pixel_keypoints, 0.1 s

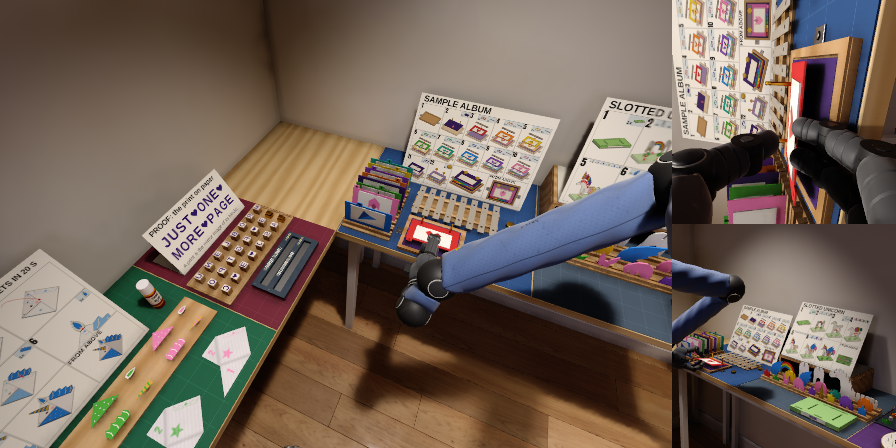R 274 62 936, 38 -50 78, -10 81 57, 10, tips 0 -16 176, 15 16 177, -15 17 178. Base. Camera 1583, 0 -66 -75

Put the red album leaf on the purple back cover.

R585574479595527478591543484t500500500i500504501m500502501 B500500500
